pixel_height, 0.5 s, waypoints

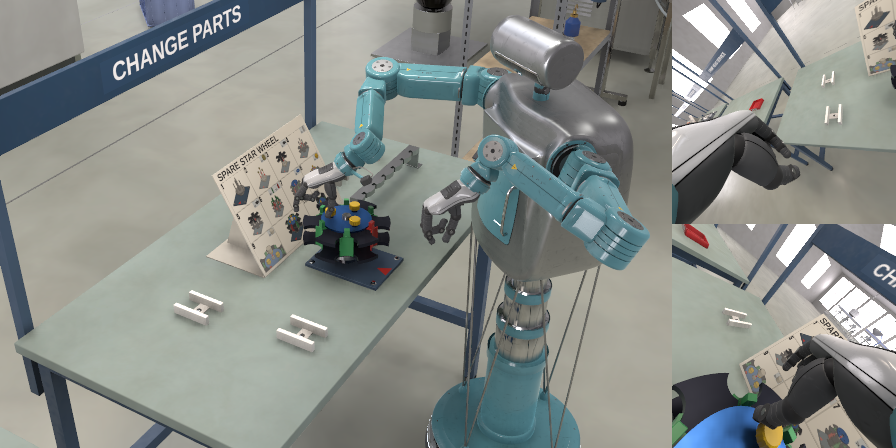R -49 1178 1909, -19 98 -2, -98 -19 -6, 45, tips 22 5 125, 15 86 125, 6 44 74. L 226 1001 1515, 0 100 0, 97 0 26, 6, tips 15 -32 124, 16 -62 125, 6 -44 74. Base. Camera 1348, 1 54 84, 100 -1 0

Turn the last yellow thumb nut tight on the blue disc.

R313205169500490500496t489504499i500501500m500500500 L438237347500500500501t500500500i500500500m500500499 B500500500
